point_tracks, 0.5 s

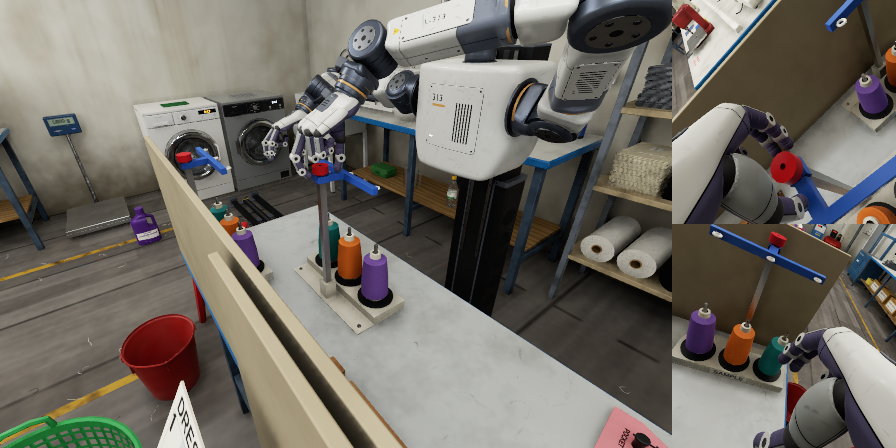R -144 -193 961, -5 98 19, -90 4 -43, 73, tips 15 3 124, 24 91 126, 6 91 125, -10 40 66, -22 39 59. L -27 -108 642, 5 87 49, 92 -22 31, 48, tips 14 -15 124, 24 -78 126, 6 -78 126, -10 -40 66, -22 -39 59. Camera 535, -4 -87 -49
0: (286.0, 112.6, 0.939)
1: (300.6, 156.8, 0.981)
2: (269.3, 155.3, 0.941)
3: (0.015, 0.003, 0.124)
4: (0.024, 0.091, 0.126)
5: (0.006, 0.091, 0.125)
6: (-0.010, 0.040, 0.066)
7: (-0.022, 0.039, 0.059)
10: (316.2, 101.6, 0.583)
11: (337.0, 163.9, 0.652)
12: (304.1, 170.0, 0.632)
13: (0.014, -0.015, 0.124)
14: (0.024, -0.078, 0.126)
15: (0.006, -0.078, 0.126)
16: (-0.010, -0.040, 0.066)
17: (-0.022, -0.039, 0.059)

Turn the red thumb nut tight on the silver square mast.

0: (285.9, 112.6, 0.939)
1: (300.5, 156.8, 0.981)
2: (269.2, 155.2, 0.941)
4: (0.024, 0.091, 0.125)
7: (-0.021, 0.039, 0.058)
10: (315.1, 101.4, 0.583)
11: (322.4, 160.9, 0.671)
12: (317.2, 173.2, 0.613)
13: (0.015, -0.015, 0.124)
17: (-0.021, -0.039, 0.059)
